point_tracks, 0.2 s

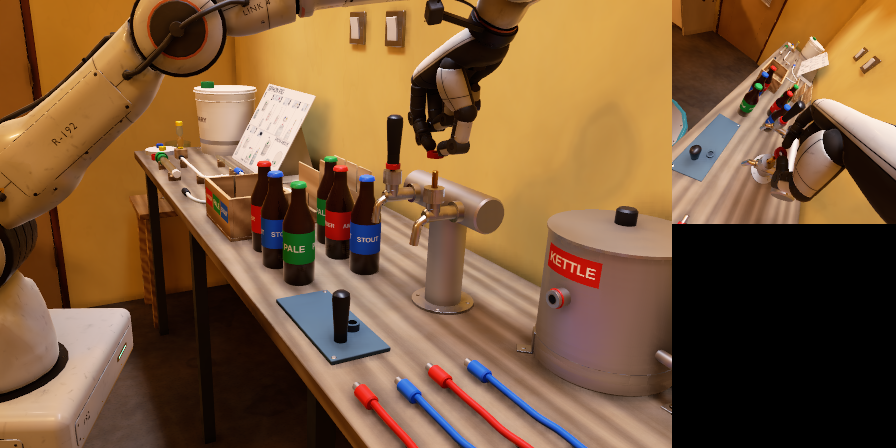R 154 -105 912, 0 95 32, -38 -30 88, 7, tips 24 46 154, 25 84 156, 9 64 90, -14 60 80, -31 60 72. Base. Camera 467, 1 -95 -31
0: (441.4, 72.7, 0.874)
1: (441.3, 155.7, 0.901)
2: (432.0, 152.3, 0.924)
3: (0.024, 0.046, 0.154)
4: (0.025, 0.084, 0.156)
5: (0.009, 0.064, 0.090)
6: (-0.014, 0.060, 0.080)
7: (-0.031, 0.060, 0.072)
base: (0.000, 0.000, 0.000)

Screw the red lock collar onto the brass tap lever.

0: (441.5, 74.0, 0.876)
1: (439.9, 156.4, 0.904)
2: (432.9, 153.9, 0.922)
3: (0.024, 0.050, 0.153)
4: (0.026, 0.080, 0.154)
5: (0.009, 0.064, 0.089)
7: (-0.030, 0.059, 0.072)
